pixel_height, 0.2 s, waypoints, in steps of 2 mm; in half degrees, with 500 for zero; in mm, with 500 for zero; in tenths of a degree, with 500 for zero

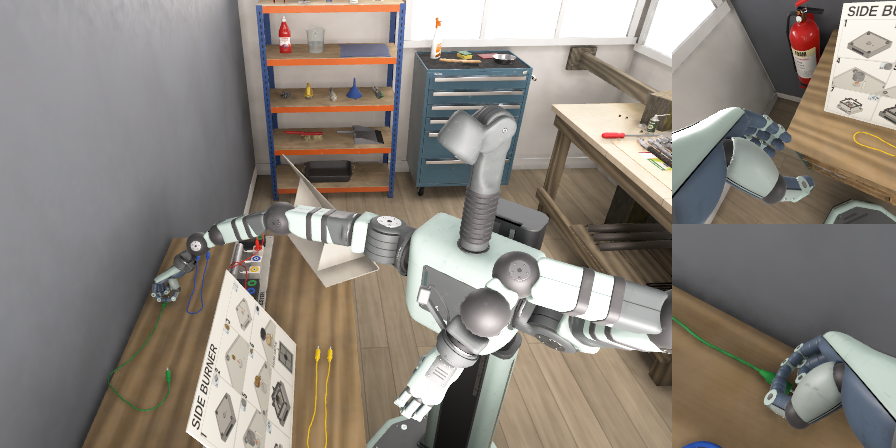R -508 973 1060, -2 89 -45, -100 -1 3, 0, tips 16 32 89, 17 42 89, 5 37 54, -9 36 48. L 119 670 523, -18 87 46, 53 -31 79, 44, tips 12 -11 104, 17 -67 105, 3 -68 105, -11 -68 102. Base. Camera 1839, 0 55 84, 100 1 0

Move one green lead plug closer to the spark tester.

R163300447500500500513t498489503i497516503m500499508r500498507 L409386585500500500501t500500500i500500500m500500500r500500500 B500500500
